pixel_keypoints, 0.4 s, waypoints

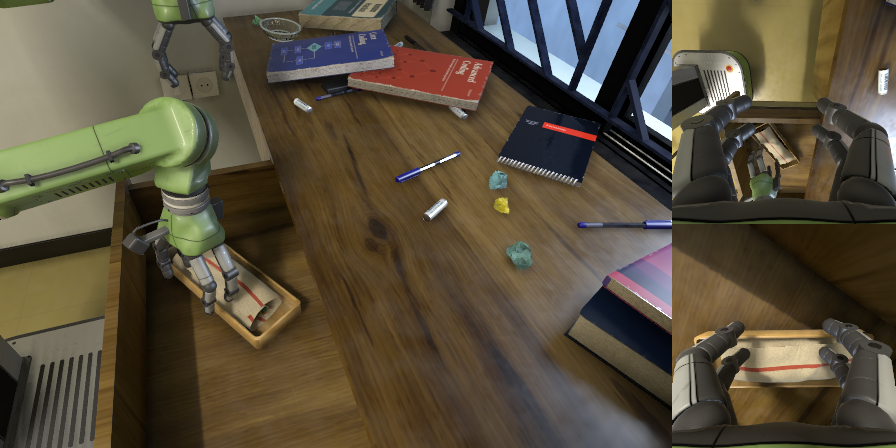R -215 90 678, -10 79 61, -76 -45 47, 87, tips 18 -52 147, 18 51 147, -18 52 147, -18 -52 147. L -243 -269 772, 0 72 69, 96 -20 21, 72, tips 18 44 147, 18 -44 147, -18 -44 147, -18 44 147. Base. Camera 1256, 0 -72 -69

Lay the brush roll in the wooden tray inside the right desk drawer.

R354508515385625512342570516t500500500i500500500m500500500r500500500 L347163500387267499337277501t500499500i500500500r500500500 B500500500
